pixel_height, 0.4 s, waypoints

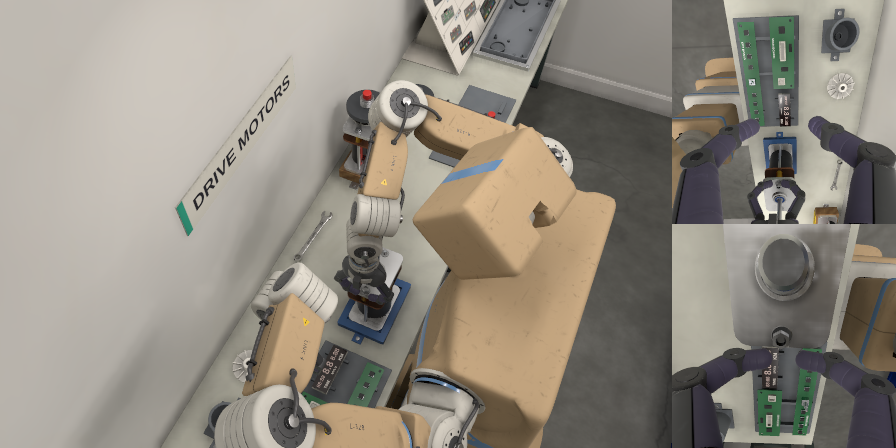R 15 1217 629, 0 100 0, 90 0 -43, 19, tips 0 -18 130, 0 18 130. L -113 1072 429, 0 100 0, -90 0 44, 46, tips 0 31 146, 0 -31 146. Base. Camera 1388, -3 83 56, 100 4 0

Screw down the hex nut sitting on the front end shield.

R367290169500500500489t500502500i500497500 L294360316500500500501i500500500 B500500500
